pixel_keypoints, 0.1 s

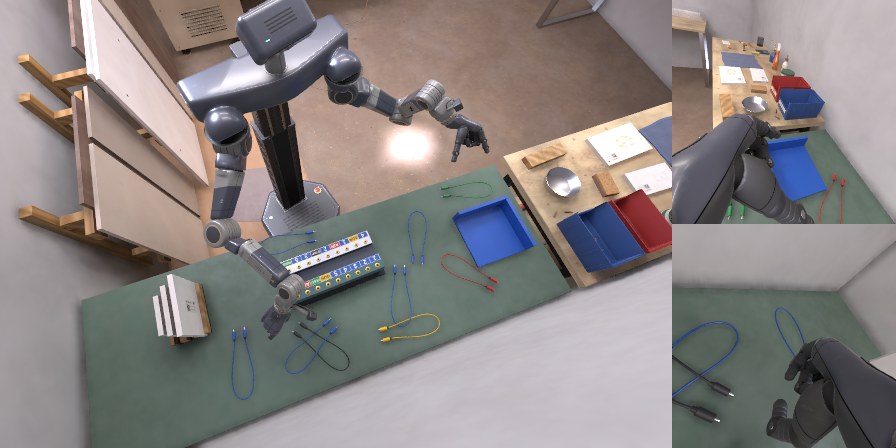R -197 364 1102, -1 35 94, -59 75 -29, 14, tips 17 26 107, 17 67 108, 6 44 75, -10 40 66, -22 39 60. L 441 -228 1003, 21 91 35, -96 27 -11, 72, tips 15 12 123, 16 -105 124, 6 -44 74, -10 -40 66, -22 -39 60. Base. Camera 2131, 1 -35 -94

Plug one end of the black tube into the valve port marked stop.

R440647501449641502442657499t500500500i500500500m500500499r500500500l501500500 L630339502621399502643390501t500500500i500500500m500500500r500499500l500500500 B500500500
